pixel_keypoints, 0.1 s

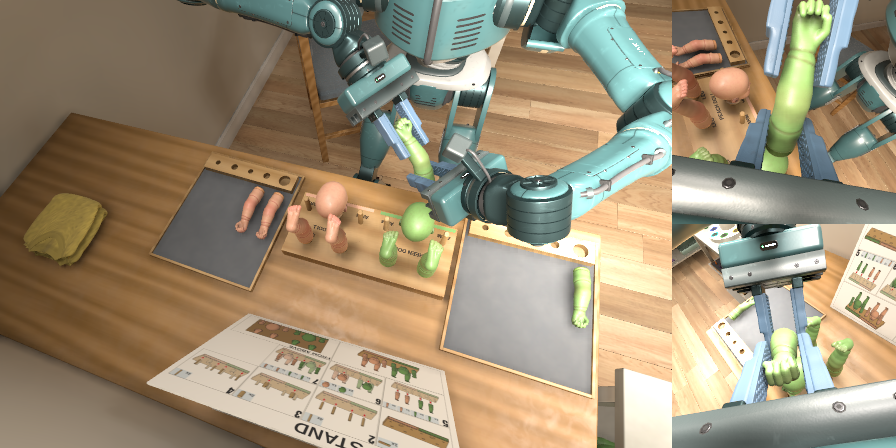R 116 -122 537, 56 81 18, -78 59 -20, 28. L 142 -81 565, -39 -31 87, 80 -57 15, 28. Base. Camera 755, -8 -44 -90

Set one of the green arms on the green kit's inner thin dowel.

R531279501579375495569386506 L640450500601408502571442497
